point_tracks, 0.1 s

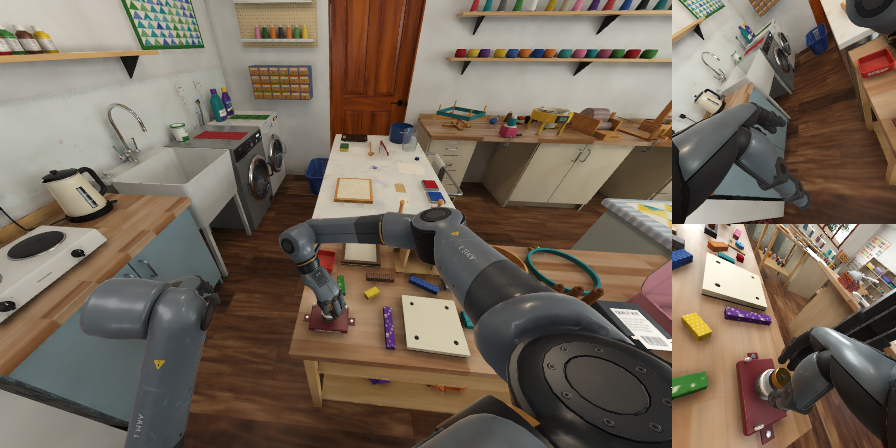R -20 235 659, 0 79 62, 68 45 -57, 43, tips 17 17 123, 26 77 125, 6 76 124, -13 40 67. L -295 196 496, 0 78 63, 38 58 -72, 96, tips 17 13 122, 29 -106 123, 6 -107 125, -18 -107 121. Base. Camera 689, 0 -78 -63
0: (327.3, 276.9, 0.585)
1: (321.2, 296.0, 0.677)
2: (335.5, 310.1, 0.641)
3: (0.017, 0.017, 0.123)
4: (0.026, 0.077, 0.125)
5: (0.006, 0.076, 0.124)
6: (-0.013, 0.040, 0.067)
10: (177.9, 277.4, 0.421)
11: (200.4, 336.0, 0.454)
12: (202.9, 290.4, 0.538)
13: (0.017, 0.013, 0.122)
14: (0.029, -0.106, 0.123)
15: (0.006, -0.107, 0.125)
16: (-0.018, -0.107, 0.121)
base: (0.000, 0.000, 0.000)

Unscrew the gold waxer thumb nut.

0: (327.9, 277.3, 0.584)
1: (326.4, 294.1, 0.683)
2: (330.8, 312.9, 0.635)
3: (0.017, 0.016, 0.123)
6: (-0.013, 0.040, 0.066)
10: (178.2, 277.4, 0.421)
11: (200.7, 336.0, 0.454)
12: (203.1, 290.4, 0.538)
